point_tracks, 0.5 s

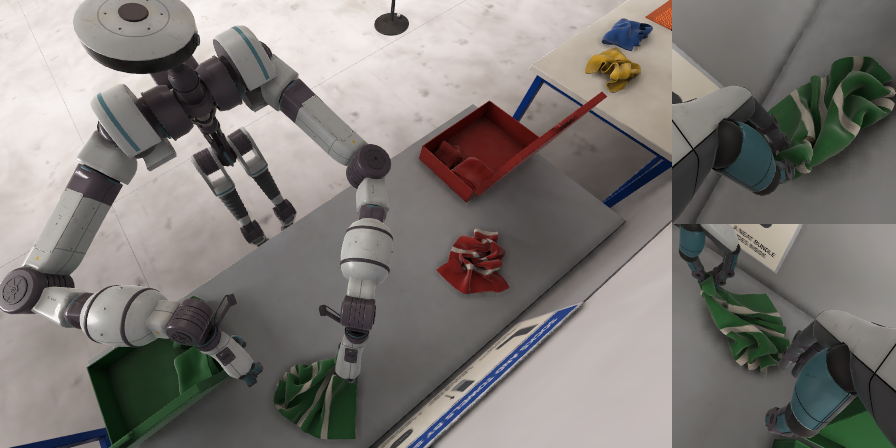R -255 385 930, 2 35 94, 58 76 -30, 56, tips 22 20 153, 30 96 154, 5 96 154. L 38 424 985, 8 42 91, 14 -90 40, 0, tips 22 -50 152, 30 -73 153, 6 -69 154. Base. Camera 1988, -7 -42 -90
0: (234.5, 356.7, 0.818)
1: (241.1, 343.8, 0.941)
2: (254.1, 366.7, 0.919)
3: (0.022, 0.020, 0.153)
4: (0.030, 0.096, 0.154)
5: (0.005, 0.096, 0.154)
10: (345.4, 359.3, 0.877)
11: (347.7, 357.0, 0.989)
12: (346.9, 364.0, 0.981)
13: (0.022, -0.050, 0.152)
14: (0.030, -0.073, 0.153)
15: (0.006, -0.069, 0.154)
base: (0.000, 0.000, 0.000)

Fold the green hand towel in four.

0: (234.6, 356.8, 0.818)
1: (241.1, 343.8, 0.941)
2: (254.1, 366.8, 0.919)
5: (0.006, 0.095, 0.154)
10: (354.9, 345.1, 0.884)
11: (356.1, 344.4, 0.997)
12: (355.4, 351.2, 0.989)
13: (0.025, -0.076, 0.140)
14: (0.029, -0.057, 0.147)
15: (0.007, -0.059, 0.149)
